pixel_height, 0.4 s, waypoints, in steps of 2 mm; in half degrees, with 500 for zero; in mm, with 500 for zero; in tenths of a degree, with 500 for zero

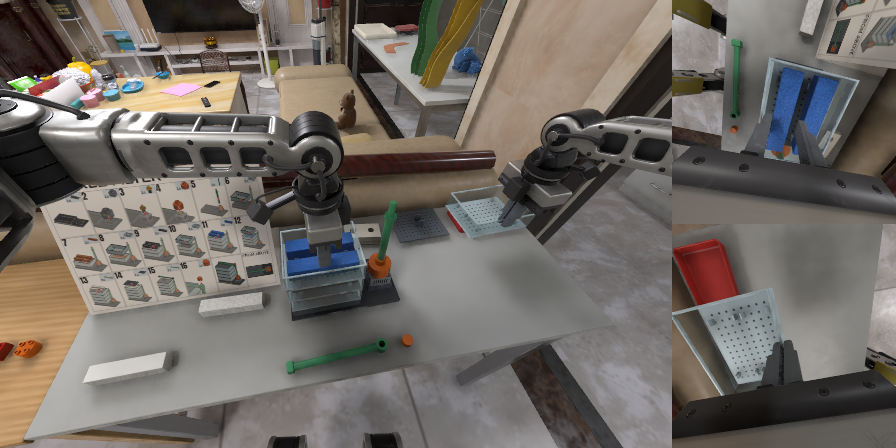R 381 404 382, 0 100 0, 22 0 -98, 3. L -24 362 267, 0 100 0, -19 0 98, 34. Base. Camera 1313, 0 74 67, 100 0 0

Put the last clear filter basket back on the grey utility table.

R469200475499500500497 L290256481500501500503 B500500500
